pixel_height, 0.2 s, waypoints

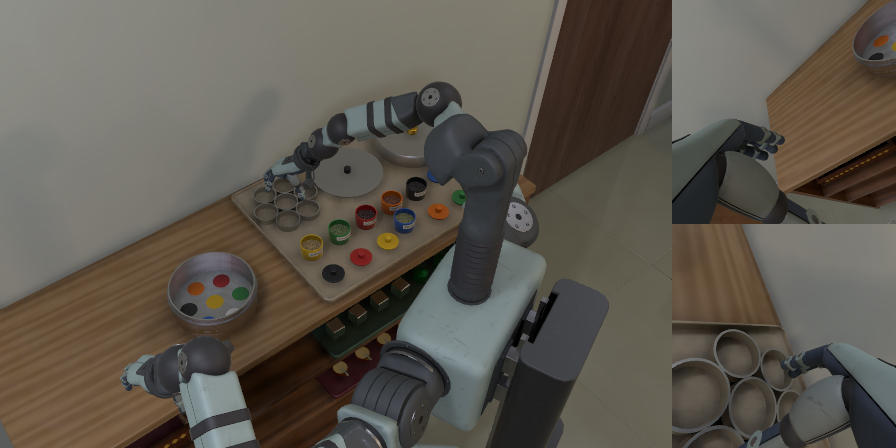R -120 1258 1269, 0 100 -1, -92 0 38, 81, tips 13 -7 104, 20 86 105, 5 86 105, -9 33 56. L -284 1069 615, 0 100 -1, 82 -1 -58, 81, tips 13 10 103, 18 -89 104, 3 -89 105, -11 -90 102. Base. Camera 1310, 0 73 68, 100 0 0

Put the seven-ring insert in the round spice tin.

R285194041500500500498t500502500m500499500r500500500 L160391241 B500500500
